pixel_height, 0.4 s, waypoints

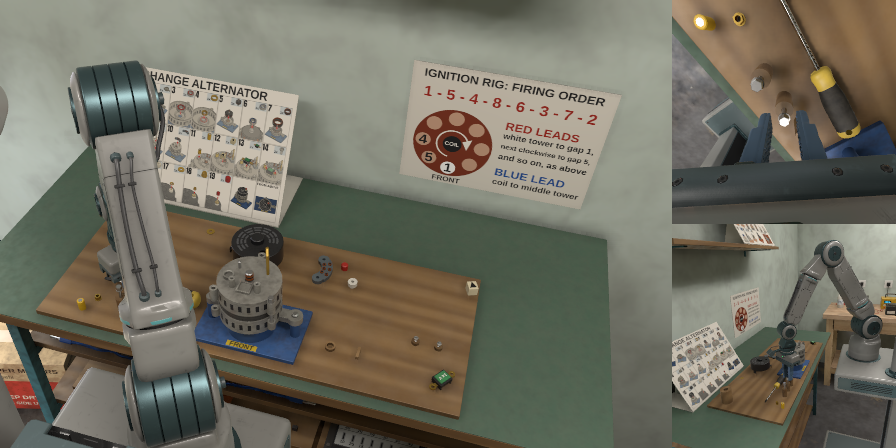R -328 999 910, 0 100 0, 70 0 71, 25. Base. Camera 1087, 3 67 74, 100 -4 0

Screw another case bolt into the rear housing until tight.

R138287093500500500475 B500500500
